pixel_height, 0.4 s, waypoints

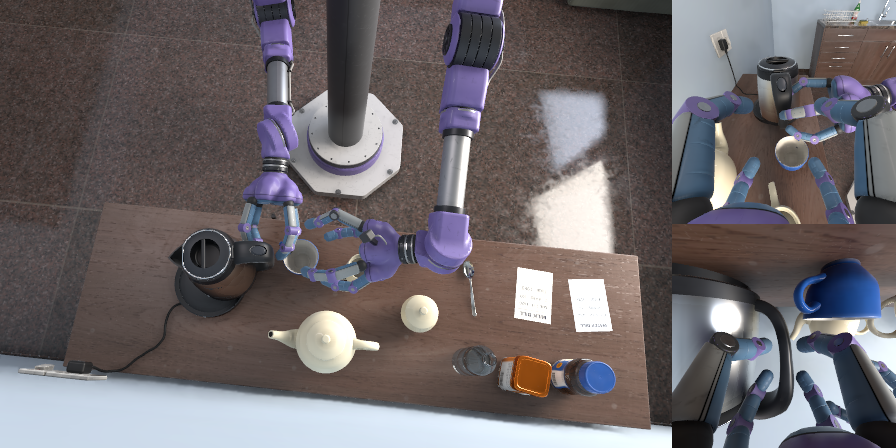R -144 1106 270, -7 28 -96, 69 -68 -24, 57, tips 0 -37 179, 38 0 179, 0 40 179, -37 0 179. L -24 1035 248, -92 39 5, -24 -65 72, 119, tips 0 70 179, 70 0 179, 0 -69 179, -70 0 178. Camera 1232, 1 96 29, 100 -1 0

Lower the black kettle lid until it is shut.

R268255125500500500469t500520500i479500500m500488500r521500500 L320252197500500500501t500500500i501500500m500500500r500500500
